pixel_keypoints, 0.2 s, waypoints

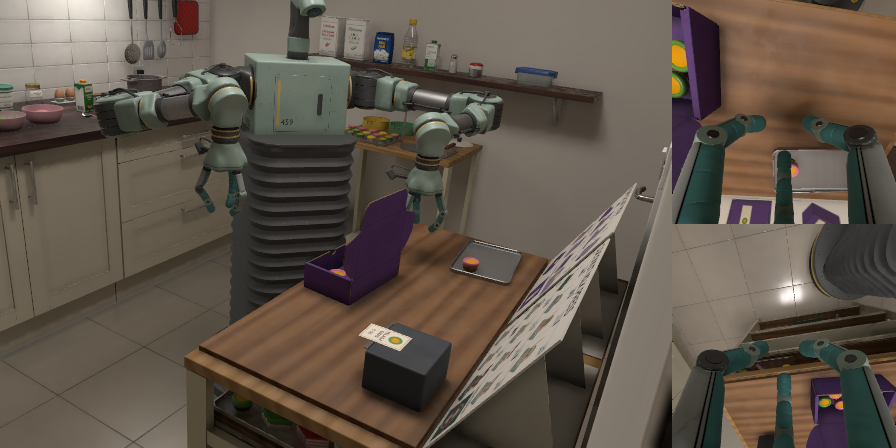R -250 -40 1311, -8 93 36, 94 -5 33, 42, tips 0 -29 147, 25 14 147, -25 15 147. L 210 0 1479, -7 92 38, -9 -39 92, 48, tips 0 32 146, 28 -16 146, -28 -16 147. Base. Camera 1454, 8 -93 -37

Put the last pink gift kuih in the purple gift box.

R389394500t500500500i500500500m500500500 L622442496611506488615517491t500500500i500500500m500500500 B500500500
